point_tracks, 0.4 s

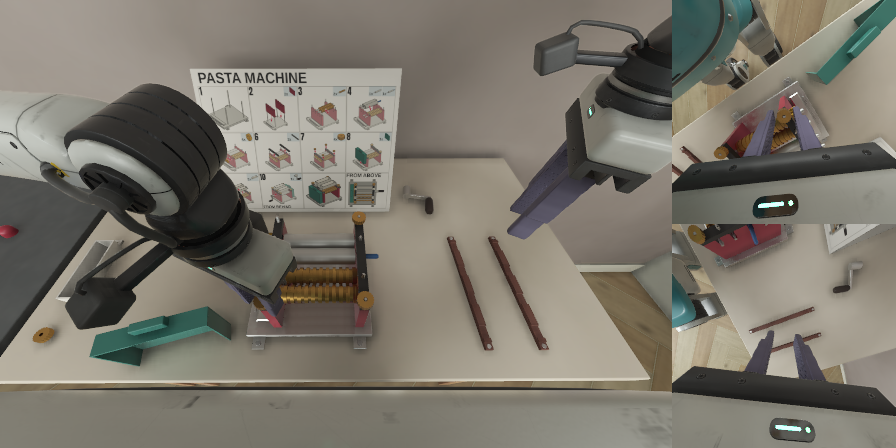R 269 -9 347, 1 60 80, 47 -71 53, 37. L -109 112 355, 0 60 80, -91 -33 25, 34. Base. Head 0 53. Camera 490, 0 -60 -80
0: (591.9, 145.4, 0.251)
1: (519.8, 230.8, 0.332)
2: (522.5, 203.5, 0.362)
10: (233.9, 259.7, 0.259)
11: (246.2, 291.1, 0.361)
12: (277.0, 306.1, 0.348)
base: (0.000, 0.000, 0.000)
head: (0.000, 0.927)

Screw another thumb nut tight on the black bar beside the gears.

0: (591.8, 145.6, 0.251)
1: (519.8, 230.9, 0.332)
2: (522.5, 203.6, 0.362)
10: (234.0, 259.4, 0.258)
11: (243.0, 306.6, 0.347)
12: (279.0, 290.3, 0.362)
head: (-0.002, 0.926)
